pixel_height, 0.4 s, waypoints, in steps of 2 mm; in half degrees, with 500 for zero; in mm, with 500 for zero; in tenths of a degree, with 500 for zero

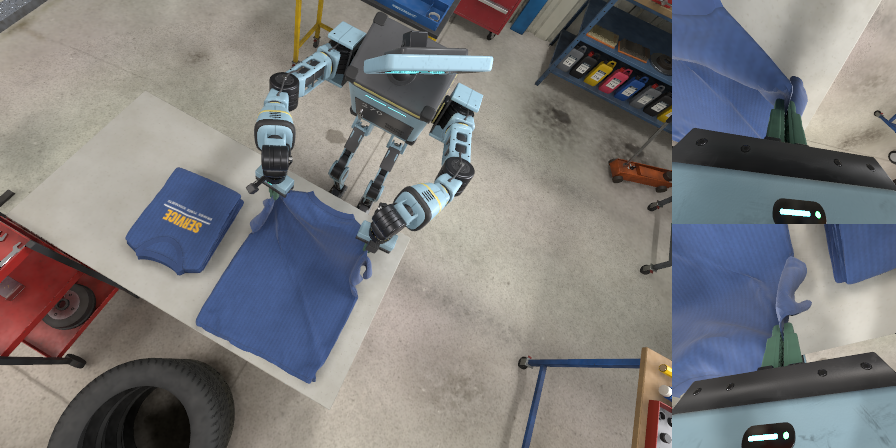R -49 998 507, -2 100 -4, -84 0 54, 3. L 258 995 338, -4 100 -4, 92 2 -40, 3. Base. Camera 2043, 14 91 38, 99 -15 0

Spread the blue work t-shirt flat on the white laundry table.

R274194522497500502502 L367247525496499502498
